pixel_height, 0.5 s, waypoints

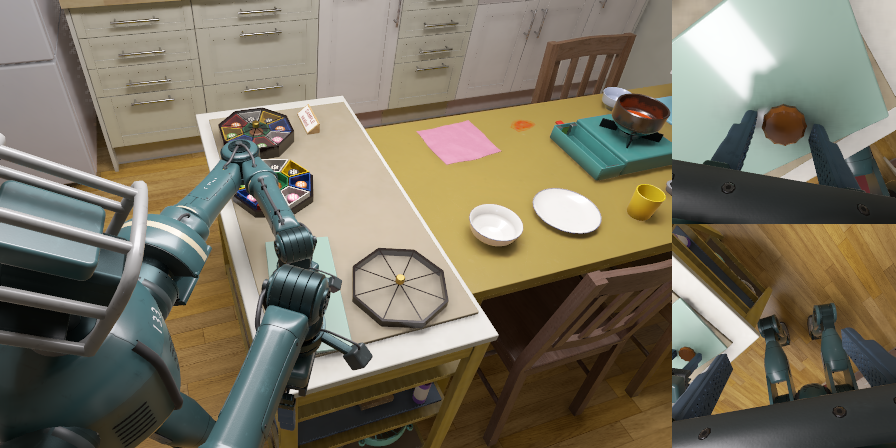R -19 684 368, 0 100 0, -18 0 -98, 110. L -42 903 652, 0 100 0, -55 0 -83, 53. Base. Camera 937, 4 70 72, 100 -5 0

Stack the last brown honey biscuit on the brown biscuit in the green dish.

R297382254 L294310035500500500487 B500500500
